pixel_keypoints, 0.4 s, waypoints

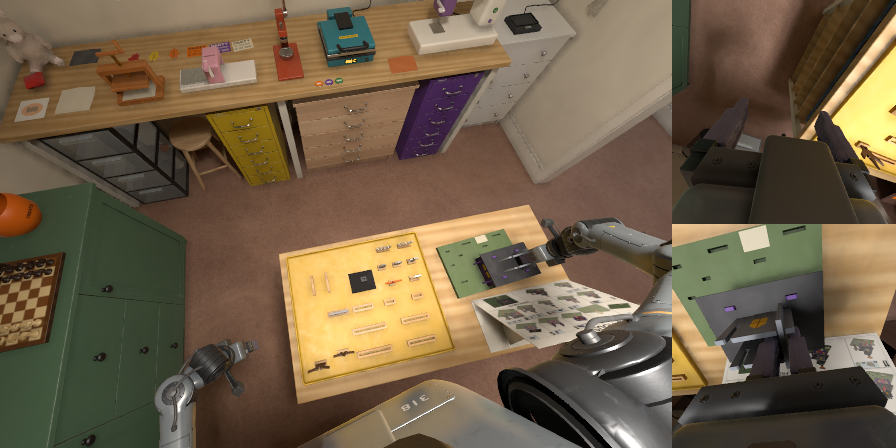R 697 124 900, 0 36 93, 96 -25 9, 18. L -308 415 796, 0 36 93, 89 -42 16, 93. Base. Head -23 69. Camera 1051, 0 -36 -93

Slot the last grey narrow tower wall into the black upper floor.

R722532436687549444700544445 L388699500 B500500500
